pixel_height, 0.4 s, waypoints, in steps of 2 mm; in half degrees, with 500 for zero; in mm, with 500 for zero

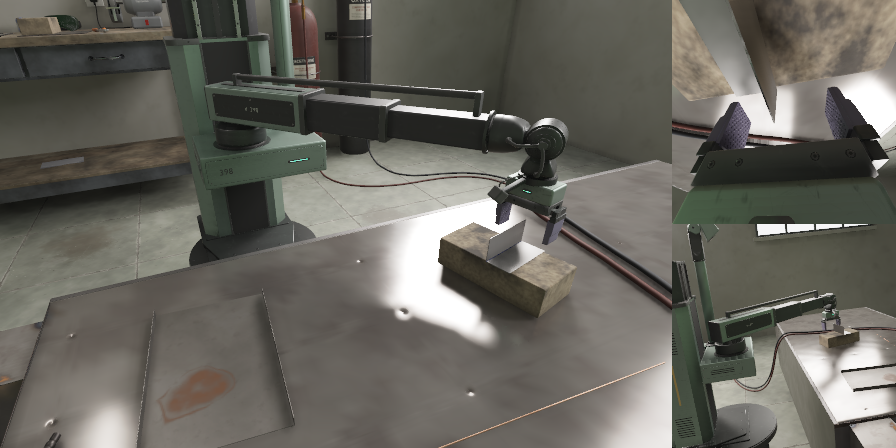R 380 409 721, 0 100 0, -60 0 80, 94. Camera 960, -1 48 88, 100 3 0

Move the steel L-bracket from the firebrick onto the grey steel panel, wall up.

R512235275500500500438
